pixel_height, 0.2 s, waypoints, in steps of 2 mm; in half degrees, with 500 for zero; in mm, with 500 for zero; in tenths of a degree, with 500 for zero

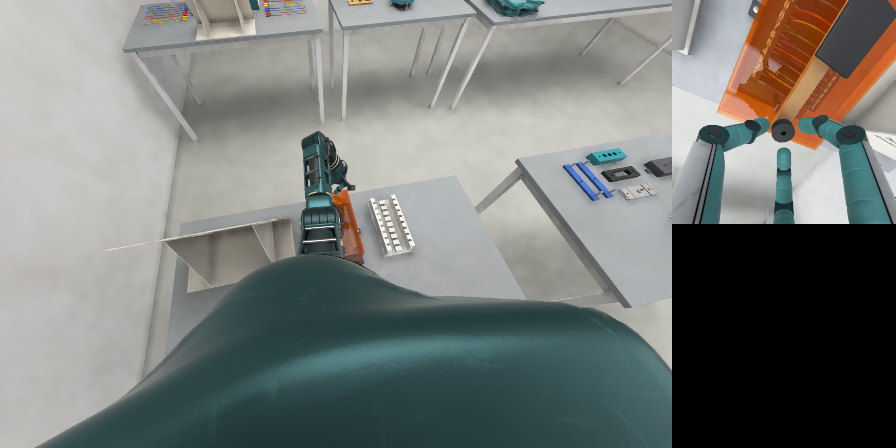R -28 716 505, -16 99 -4, -96 -16 -22, 40, tips 0 -28 152, 25 14 152, -24 14 153. Base. Camera 1674, 0 89 45, 100 0 0

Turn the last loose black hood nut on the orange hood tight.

R328191478500405500501t500500500i500500500m500500500 B500500500
